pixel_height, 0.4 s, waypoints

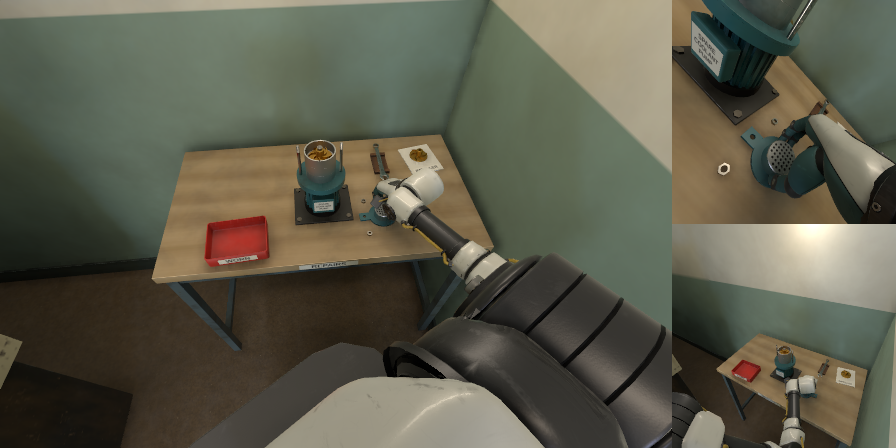R 140 705 563, 0 100 0, -36 0 93, 45, tips 15 16 124, 24 77 125, 7 76 125, -10 43 56, -22 42 51. Base. Head -36 54. Camera 732, 0 81 59, 100 0 0

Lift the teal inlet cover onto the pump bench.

R383208031500501500525t500487500i500513500m500514500r500499504l501499503 B500500500
